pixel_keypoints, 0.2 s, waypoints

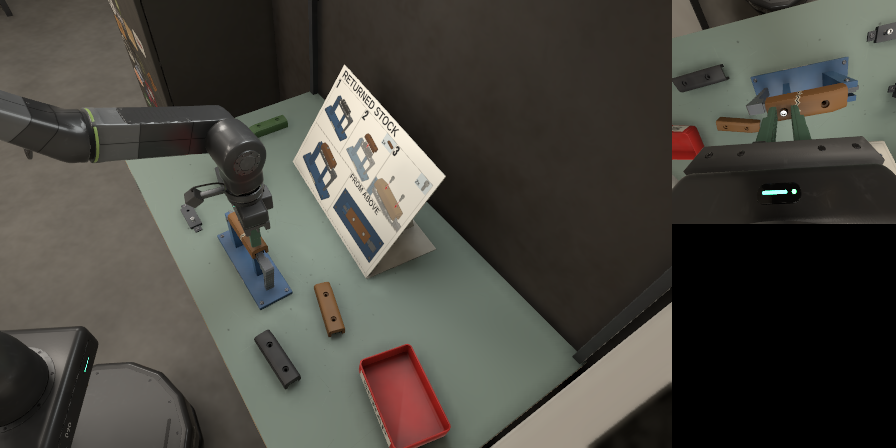R -165 23 888, -3 63 78, -44 -70 55, 19. Base. Camera 865, 2 -63 -78

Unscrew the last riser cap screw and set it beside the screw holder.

R409456500414527498419505501 B500500500
